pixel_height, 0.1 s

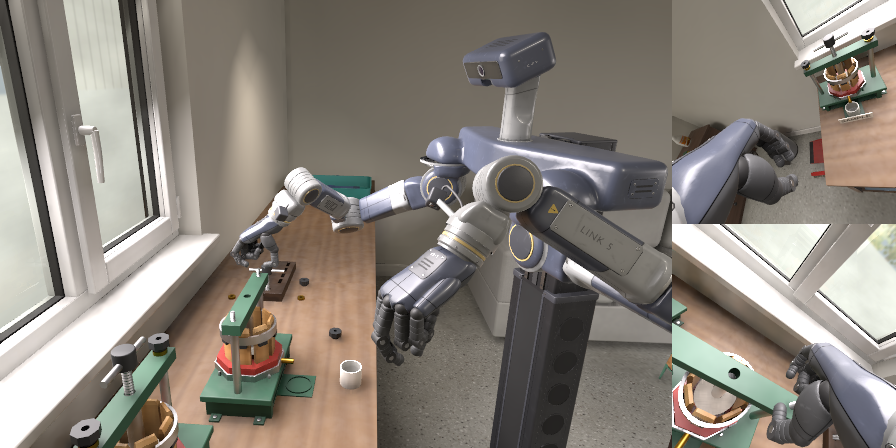R -190 453 1025, -1 100 -1, -99 -1 12, 21, tips 17 22 106, 17 72 108, 6 44 74, -10 40 66, -22 39 59. L 93 331 504, 0 100 0, 93 0 37, 16, tips 15 -31 125, 24 -63 125, 6 -63 125, -10 -41 66, -21 -39 60. Base. Camera 735, 0 31 95, 100 -1 0

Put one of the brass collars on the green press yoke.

R257266282500502500501t500500500i500500500m500500500r500500500l500500500 L405348404500500500501t500499500i500500500m500499500r500500500l500500500 B500500500
